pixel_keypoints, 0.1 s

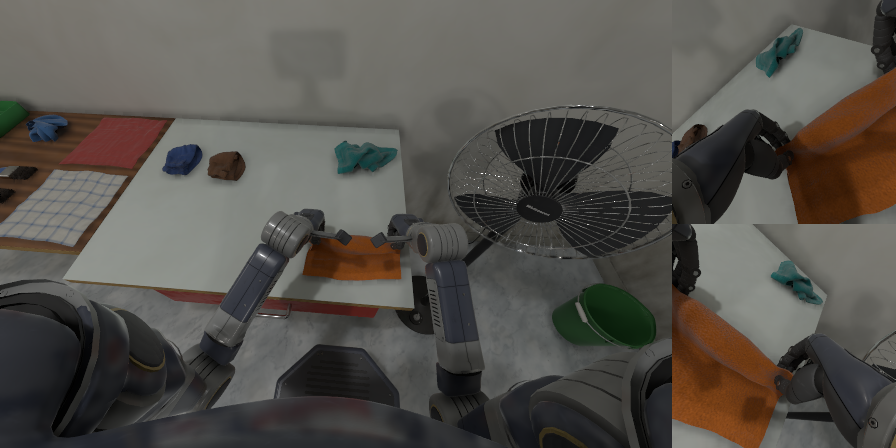R 156 51 676, -5 55 84, -3 -84 55, 4, tips 17 40 122, 22 60 126, 5 60 125, -13 54 122, -28 56 109. L -50 40 683, 5 55 83, -14 83 -54, 4, tips 17 -41 122, 21 -62 126, 4 -60 125, -12 -54 122, -27 -57 109. Base. Head 5 57. Camera 1431, 0 -54 -84

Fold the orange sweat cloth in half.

R568489519556530519556522513t501513495i499488496m499496498r500500500l500500500 L477481519481523520482515513t500487495i499512496m501505498r500500500l500500500 B500500500
